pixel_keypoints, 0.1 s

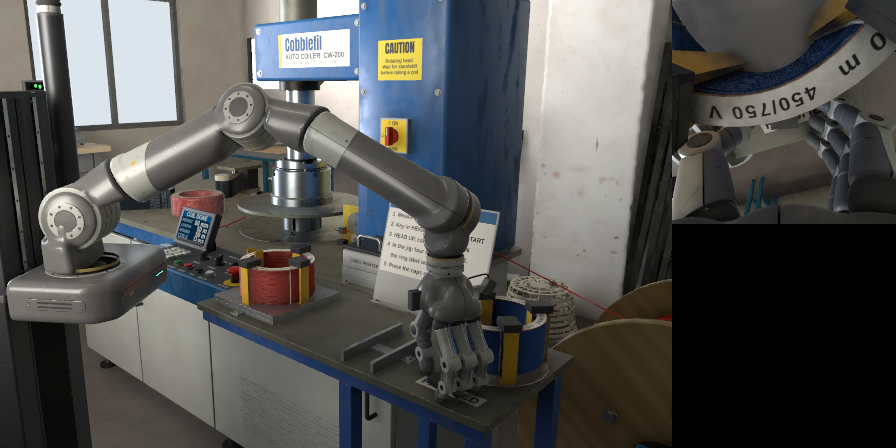R 177 248 1006, 1 98 21, 40 19 -90, 69, tips 0 -47 176, 30 45 178, 0 45 178, -30 45 178. Base. Camera 496, -1 -97 -23

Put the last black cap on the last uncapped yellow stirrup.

R606618500594708490616733511t500512500i500488500m500488500r500488500 B500500500
